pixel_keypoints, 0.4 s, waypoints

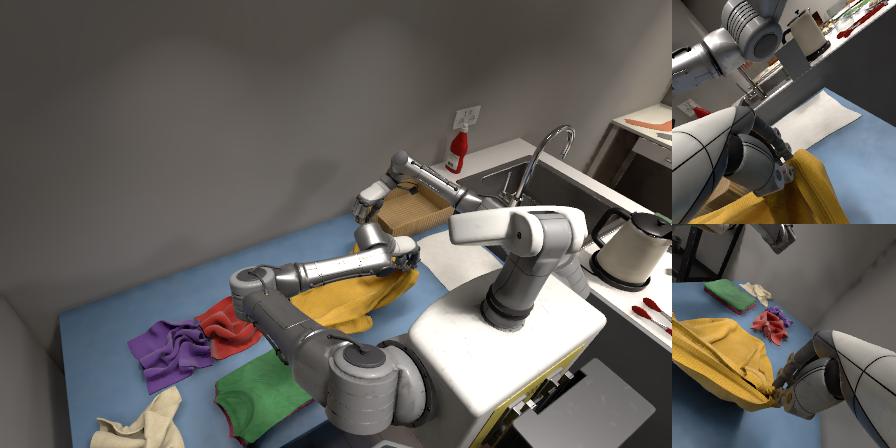R 99 -7 1392, -24 80 55, -82 14 -56, 0, tips 18 49 132, 25 61 135, 6 58 134, -11 55 131. L 220 136 1238, 13 67 73, -84 47 -27, 0, tips 18 -47 133, 26 -63 135, 6 -61 135, -11 -57 131. Base. Camera 1081, 5 -75 -66

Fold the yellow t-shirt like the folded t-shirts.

R534444487526488486522489486t502520490i498484494m501495497r500500500 L567523478566562480571557479t502481491i498514494m500507497r500500500 B500500500
